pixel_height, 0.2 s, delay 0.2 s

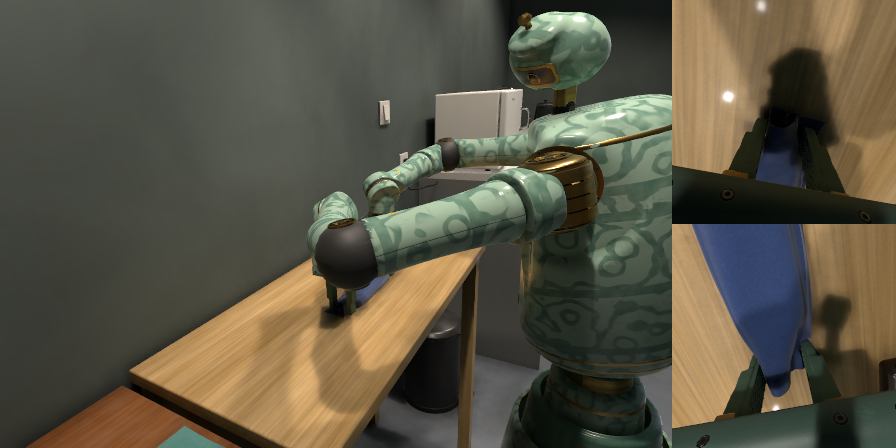R 95 433 979, 0 100 0, -84 0 53, 35. L -13 434 797, 1 100 0, -85 1 53, 34. Base. Camera 448, -2 30 96, 100 6 0

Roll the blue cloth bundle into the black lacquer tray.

R382268015500500500490 L341305013500500500490 B500500500
